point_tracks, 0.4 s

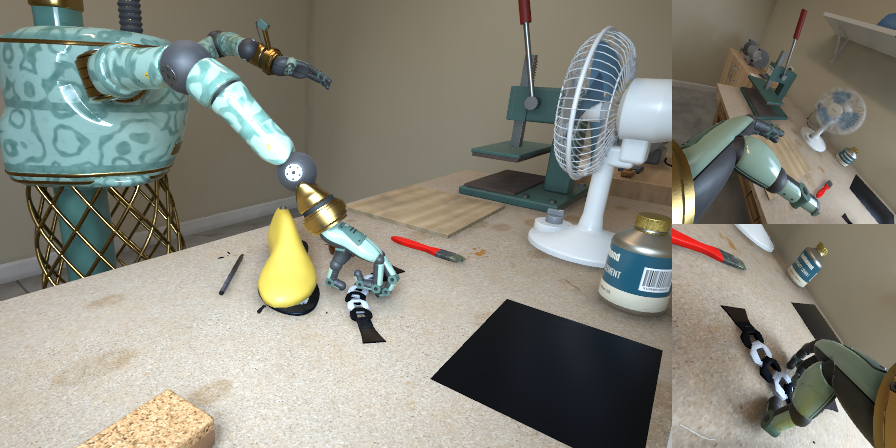R 35 105 652, -4 95 32, 94 14 -31, 28, tips 13 11 91, 13 68 91, 5 37 62. L -61 -341 1036, 40 57 -71, -85 -6 -52, 81, tips 13 10 103, 18 -89 104, 3 -89 105. Camera 307, 4 -95 -32
0: (363.5, 216.5, 0.613)
1: (343.2, 291.1, 0.659)
2: (374.9, 297.3, 0.644)
3: (0.013, 0.011, 0.091)
4: (0.013, 0.068, 0.091)
5: (0.005, 0.037, 0.062)
10: (291.7, 60.8, 1.122)
11: (289.3, 71.7, 1.009)
12: (327.3, 81.7, 1.062)
13: (0.013, 0.010, 0.103)
14: (0.018, -0.089, 0.104)
15: (0.003, -0.089, 0.105)

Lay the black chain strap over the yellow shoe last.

0: (363.6, 218.0, 0.614)
1: (346.1, 292.9, 0.658)
2: (371.8, 298.0, 0.646)
3: (0.013, 0.016, 0.091)
4: (0.014, 0.059, 0.091)
10: (292.0, 60.9, 1.121)
11: (289.6, 71.8, 1.009)
12: (327.5, 81.8, 1.062)
